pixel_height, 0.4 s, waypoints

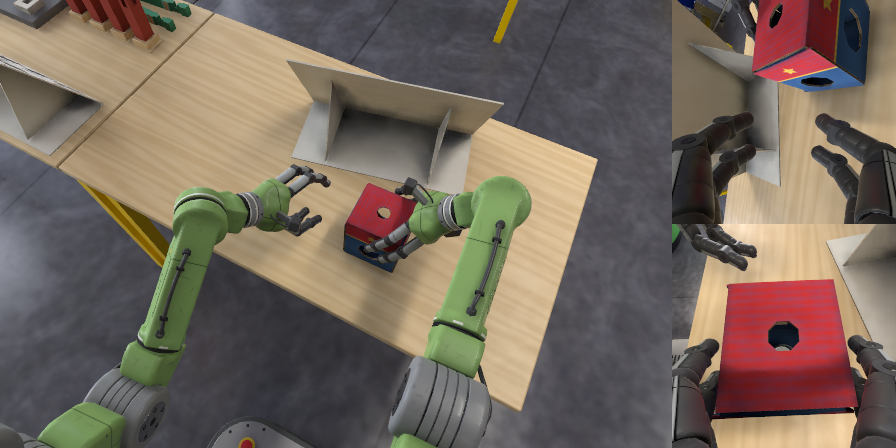R 115 745 391, -53 80 28, 47 0 89, 126, tips 18 -72 147, 18 71 147, -18 71 147, -18 -71 146. L -40 725 438, 66 57 49, -22 77 -60, 60, tips 19 38 147, 18 -38 147, -18 -37 146, -18 38 147. Base. Camera 851, 1 89 46, 100 -1 0

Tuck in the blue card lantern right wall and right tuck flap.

R421217173t500500500i500499500m500500500r500500500 L304194132495506498501t500500500i500500500m500500500r500500500 B500500500
